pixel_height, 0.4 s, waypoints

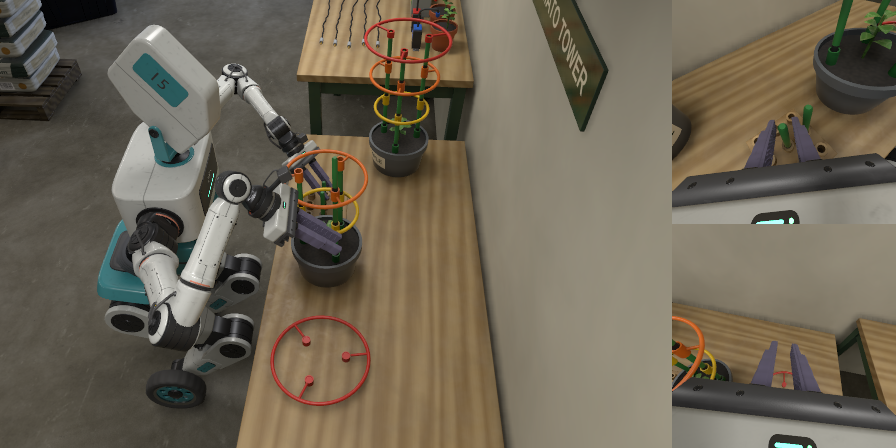R -9 911 796, 77 64 -1, -1 0 -100, 25. L -32 1241 1297, 59 69 -42, -58 0 -82, 30. Base. Camera 1333, 0 73 68, 100 1 0

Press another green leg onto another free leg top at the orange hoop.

R333242421 L327192092500500500470 B500500500
